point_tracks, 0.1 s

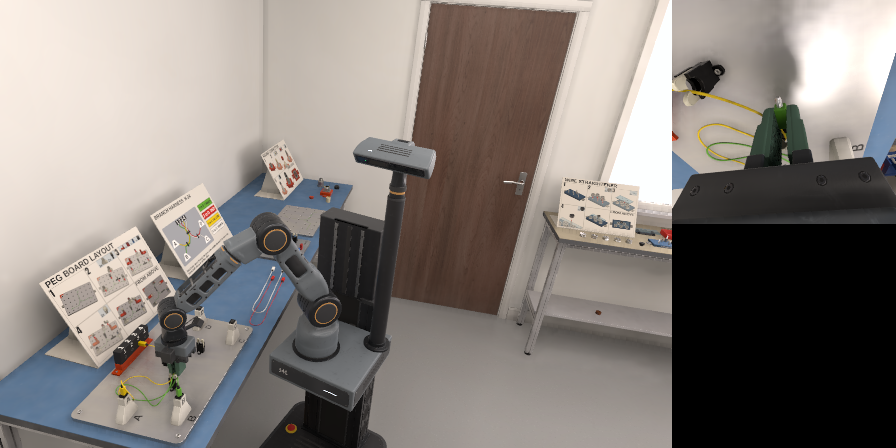R -454 412 1276, -7 91 41, 98 14 -17, 10. Base. Camera 987, 7 -91 -41
0: (173.0, 333.0, 1.227)
1: (171.7, 365.9, 1.279)
2: (181.3, 367.9, 1.274)
base: (0.000, 0.000, 0.000)

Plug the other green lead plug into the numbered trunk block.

0: (173.6, 335.1, 1.230)
1: (173.8, 368.2, 1.280)
2: (180.2, 369.6, 1.277)
